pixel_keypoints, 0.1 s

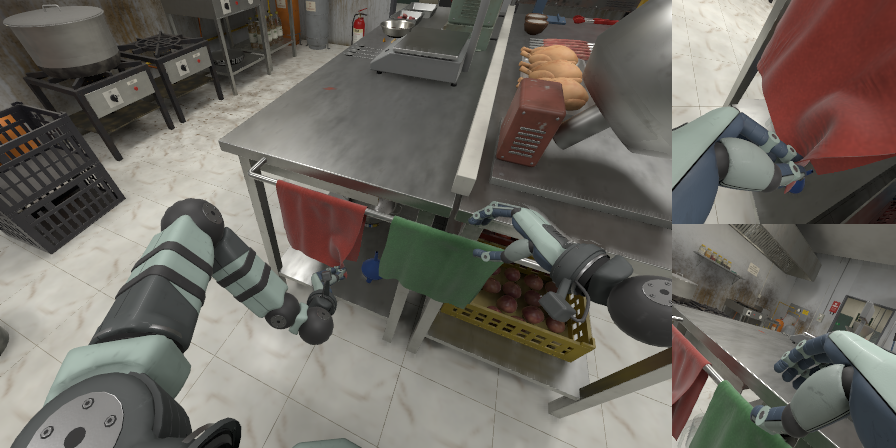R 224 19 459, -52 16 84, 0 -98 19, 38, tips 13 14 104, 18 64 105, 4 65 105, -10 65 102. L 11 118 749, 69 -33 64, 71 11 -70, 0, tips 12 -33 105, 17 -41 105, 2 -39 105, -10 -38 102. Camera 1298, 0 -69 -73

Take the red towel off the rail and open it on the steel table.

R731499500t500500500i500500500m500500500r500500500 L460594491503570480498567482t504477490i499514494m501505497r500499500
